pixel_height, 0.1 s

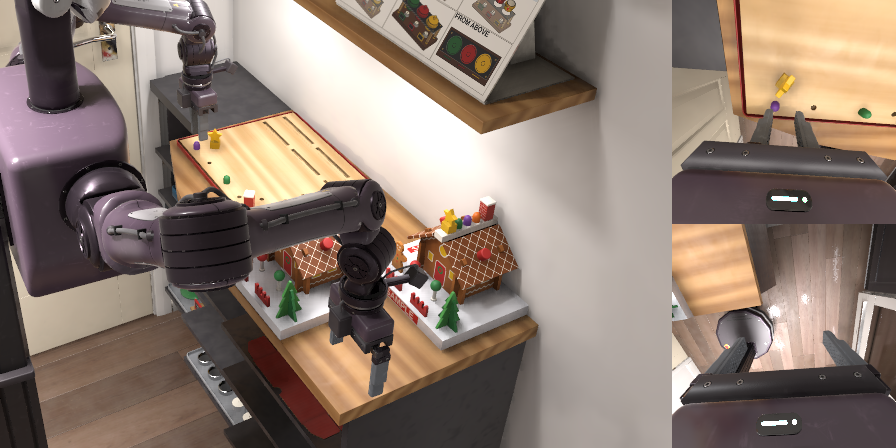R 88 977 978, 0 100 0, 48 0 -88, 110. L -255 1098 1829, 0 100 -1, 52 -1 -85, 30. Base. Camera 1169, 3 59 80, 100 -6 0

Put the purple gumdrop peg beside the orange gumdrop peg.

R355360192500500500500 L196131061501500500500 B500500500
